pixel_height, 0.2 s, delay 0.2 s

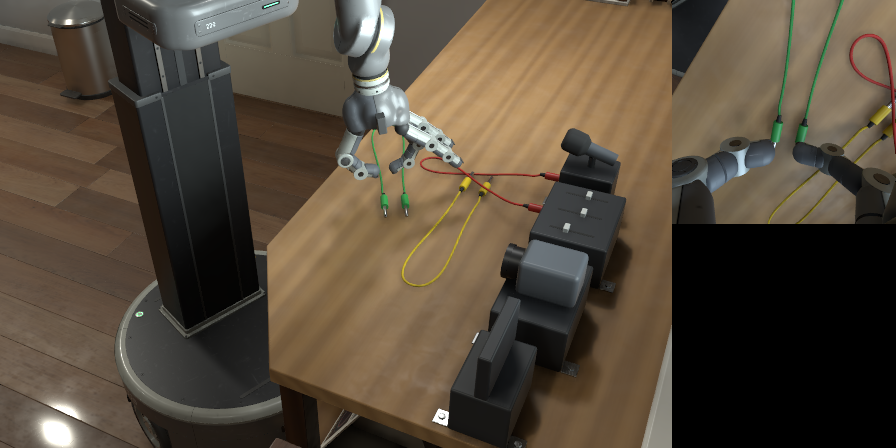R 57 790 1163, 12 99 2, 98 -12 14, 17, tips 0 -21 158, 30 125 157, 0 19 160, -30 124 157. Base. Camera 856, -2 61 79, 100 4 0

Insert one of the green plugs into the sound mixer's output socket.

R383188022500500500501t500500500i500500500m500500500r500500500 B500500500
